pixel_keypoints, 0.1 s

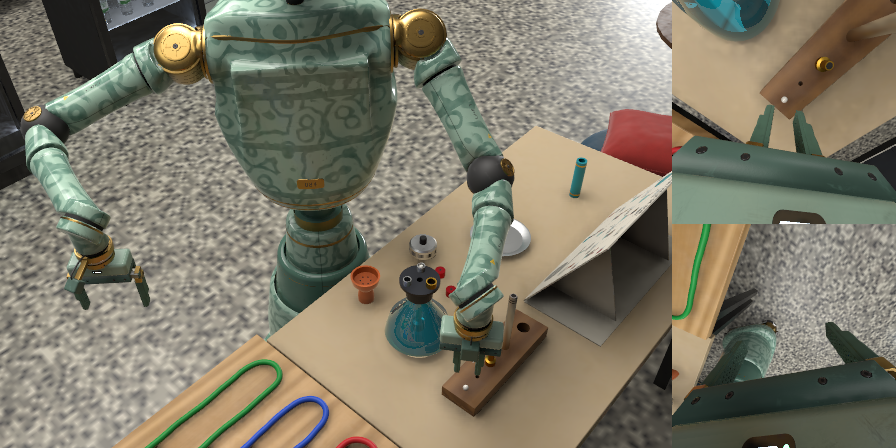R -437 152 1369, 6 74 67, -100 5 3, 110. L 254 275 1333, 6 73 69, 98 9 -19, 28. Base. Camera 1213, -6 -74 -67

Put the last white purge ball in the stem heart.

R263549500 L633659508642720506617715506 B500500500
